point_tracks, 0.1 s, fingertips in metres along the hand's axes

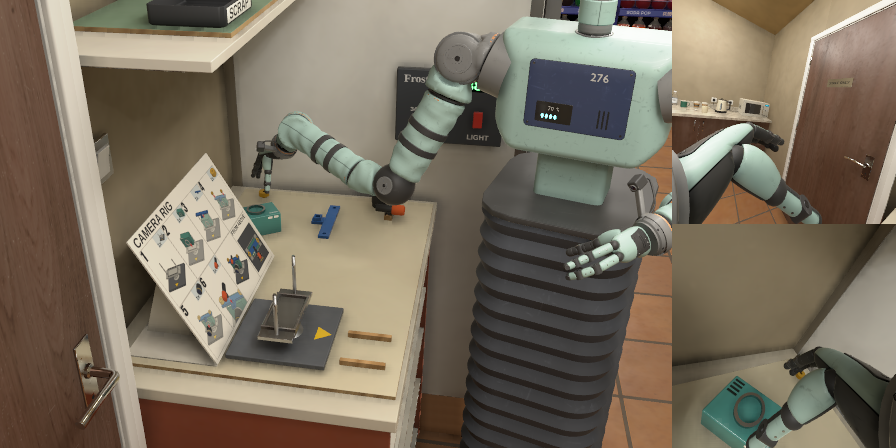R -188 -106 1897, -26 89 36, -38 -44 81, 81, tips 13 -10 103, 18 89 104, 3 90 105. L 354 54 1132, -88 32 36, 30 -22 93, 81, tips 13 10 103, 18 -89 104, 3 -89 105. Base. Camera 952, -1 -88 -48
0: (271.3, 136.2, 1.853)
1: (266.2, 188.9, 1.856)
2: (254.3, 173.1, 1.938)
3 thumb: (0.013, -0.010, 0.103)
4 index: (0.018, 0.089, 0.104)
5 middle: (0.003, 0.090, 0.105)
10: (653.1, 234.1, 1.089)
11: (571.4, 250.7, 1.179)
12: (570.6, 268.5, 1.085)
13 thumb: (0.013, 0.010, 0.103)
14 index: (0.018, -0.089, 0.104)
15 middle: (0.003, -0.089, 0.105)
base: (0.000, 0.000, 0.000)

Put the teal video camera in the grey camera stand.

0: (271.4, 146.6, 1.867)
1: (266.6, 198.9, 1.869)
2: (254.4, 182.9, 1.951)
10: (653.0, 234.0, 1.089)
11: (571.3, 250.6, 1.179)
12: (570.4, 268.4, 1.086)
